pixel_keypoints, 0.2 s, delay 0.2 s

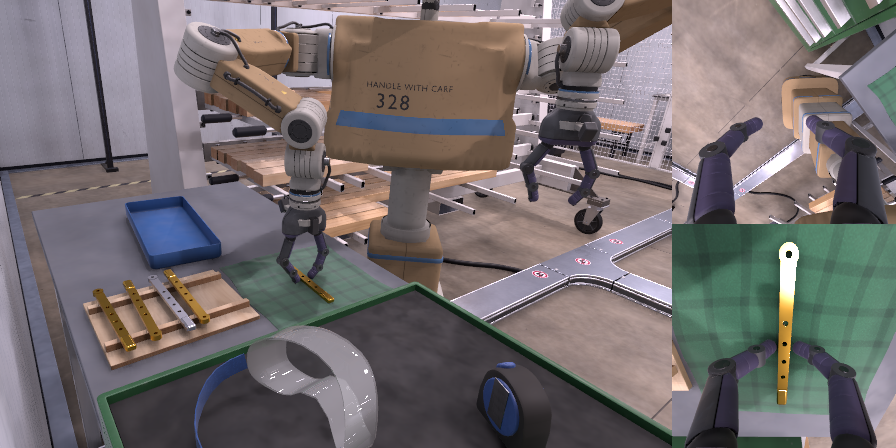R -65 101 927, -4 92 38, 82 -18 54, 18, tips 0 -17 146, 0 18 146. L 379 -50 800, -4 93 38, -99 -7 7, 50, tips 0 34 146, 0 -33 147. Base. Camera 459, 5 -93 -37

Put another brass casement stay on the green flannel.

R467463483456552482475545485t500496500i500502500 L732352500697453500734458500t500500500i500501500 B500500500
